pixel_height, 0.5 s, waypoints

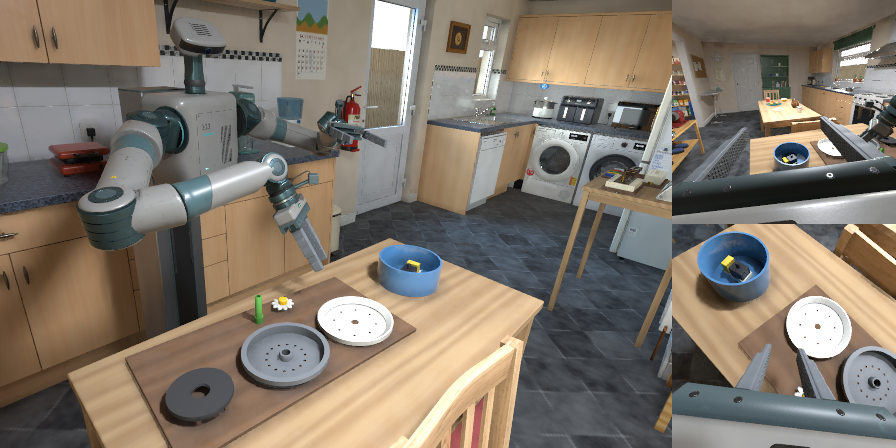R -15 466 888, 49 87 -6, -13 1 -99, 46. L 116 234 1299, 50 7 -86, -85 -13 -51, 128. Base. Camera 583, 2 38 93, 100 -6 0

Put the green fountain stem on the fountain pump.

R247271126499568502500 L366140349500500500500 B500500500
